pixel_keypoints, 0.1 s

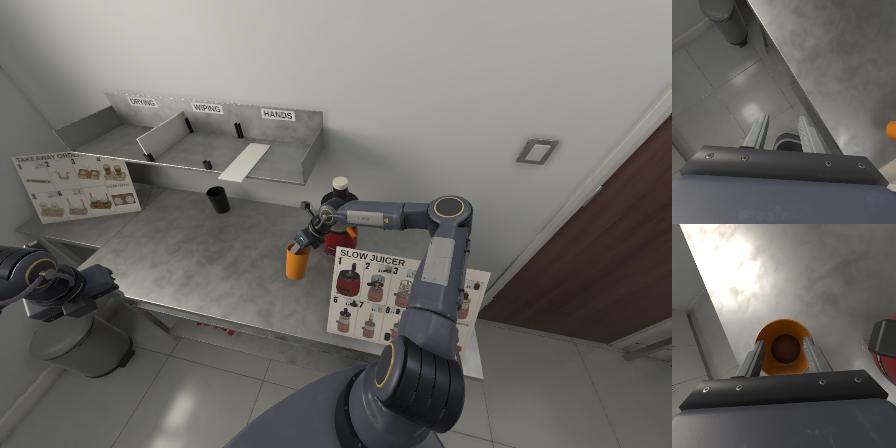R -130 90 856, -55 57 61, 57 -28 77, 54. L -511 174 541, -20 48 85, 77 -46 44, 42. Base. Head -29 46. Camera 1602, 0 -69 -72

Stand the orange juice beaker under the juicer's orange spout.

R493511512465546490479534507 L230595500 B500500500
